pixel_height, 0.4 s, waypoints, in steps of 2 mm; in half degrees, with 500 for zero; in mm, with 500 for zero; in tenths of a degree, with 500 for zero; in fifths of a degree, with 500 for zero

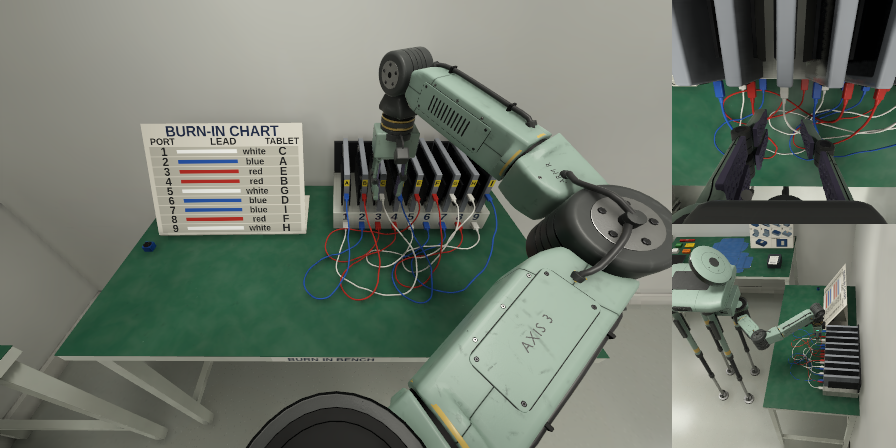R 120 369 511, 0 100 1, 100 0 1, 40. Base. Head 0 43. Camera 1351, 0 69 73, 100 0 0

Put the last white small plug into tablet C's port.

R394180523499500500500 B500500500
